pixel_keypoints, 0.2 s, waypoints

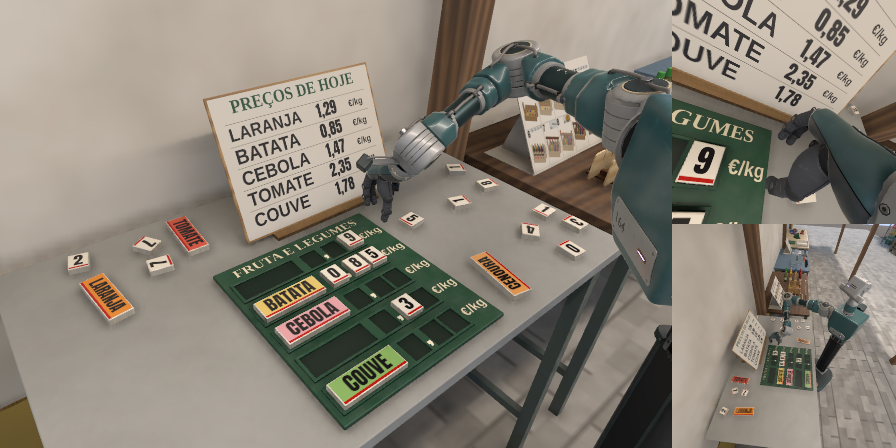R 93 -36 1093, -4 82 57, -36 -55 75, 54, tips 15 13 124, 24 81 125, 7 81 125, -10 41 66, -21 39 59. Base. Camera 1536, 3 -82 -58

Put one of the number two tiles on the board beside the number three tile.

R581356627578432623570412616t500500500i500499500m500499500r500500500l501500499 B500500500
